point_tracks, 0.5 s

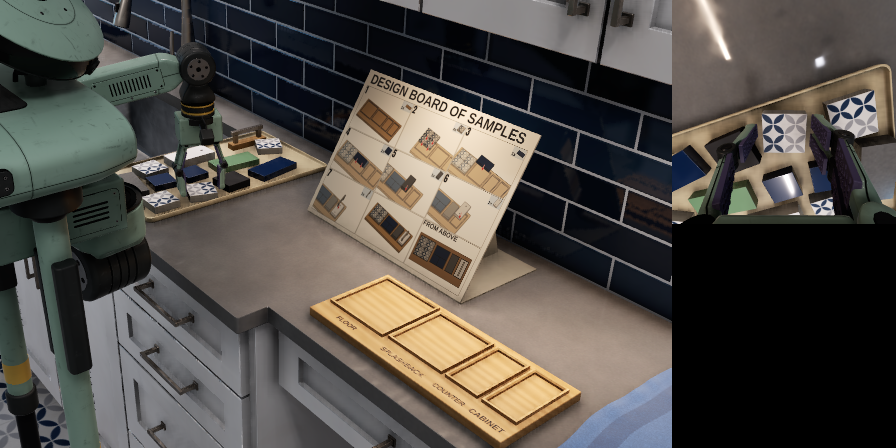R -270 -83 1739, -3 88 47, -94 14 -32, 66. Base. Camera 1681, 3 -89 -46
0: (197.7, 125.6, 1.683)
1: (221.5, 179.0, 1.753)
2: (179.0, 184.3, 1.726)
base: (0.000, 0.000, 0.000)

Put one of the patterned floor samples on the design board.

0: (197.7, 127.3, 1.685)
1: (217.2, 181.1, 1.752)
2: (183.6, 185.3, 1.730)
